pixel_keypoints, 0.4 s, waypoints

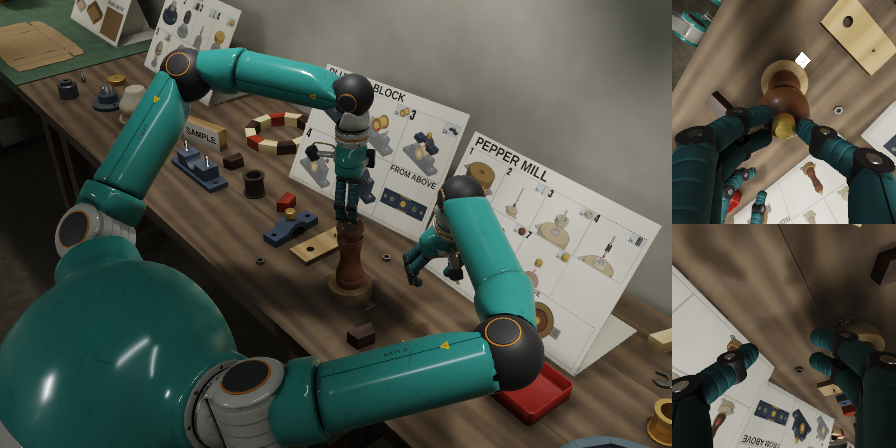R 179 90 1276, -8 56 82, -98 13 -17, 44, tips 0 -31 146, 12 30 147, -12 30 147. L 28 -25 1298, 0 82 58, 23 -56 80, 19, tips 0 19 145, 12 -18 146, -12 -18 146. Base. Camera 930, -1 -82 -58

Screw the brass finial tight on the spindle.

R609519500612568500578575500t500500500i500500500m500500500 L515396500507474496518486503t500498500i500502500m500502500 B500500500
